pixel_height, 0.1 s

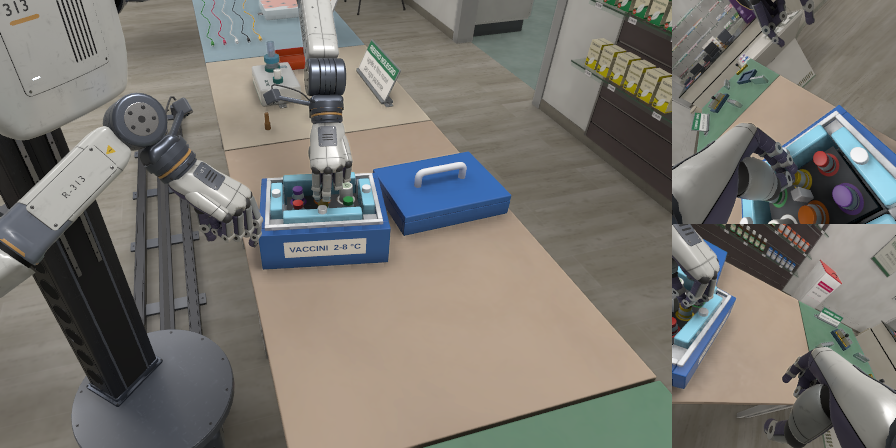R -167 526 610, -2 100 0, 98 2 -18, 34, tips 15 13 124, 15 81 126, 7 44 74, -10 40 66, -22 39 59. L -33 601 821, 0 100 0, -7 0 100, 0, tips 15 -43 124, 24 -50 125, 7 -50 125, -10 -41 61, -21 -40 55. Base. Camera 728, -1 64 77, 100 1 0

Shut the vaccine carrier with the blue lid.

R231235203500500500501t500499500i500500500m500500500r500500500l500500500 L333188138500500500500t501489496i498506498m499505498r500500497l500500498 B500500500
